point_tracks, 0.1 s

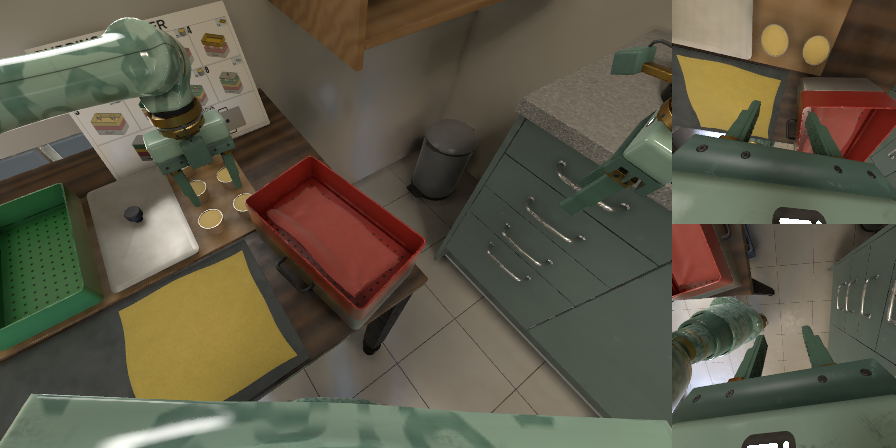R 328 -42 399, -12 44 89, 74 -56 38, 50. L -208 -60 521, 9 66 74, 85 -44 29, 64. Base. Head 2 57. Camera 1351, 0 -55 -84
0: (688.7, 125.5, 0.292)
1: (571.2, 205.6, 0.385)
2: (593.6, 178.0, 0.412)
10: (182.4, 125.9, 0.432)
11: (237.6, 178.8, 0.533)
12: (190.9, 198.7, 0.509)
base: (0.000, 0.000, 0.000)
head: (0.036, 0.993)

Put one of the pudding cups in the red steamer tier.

0: (688.7, 125.4, 0.292)
1: (571.2, 205.5, 0.385)
2: (593.6, 178.0, 0.412)
10: (172.1, 130.8, 0.455)
11: (226.6, 180.9, 0.556)
12: (181.3, 199.8, 0.531)
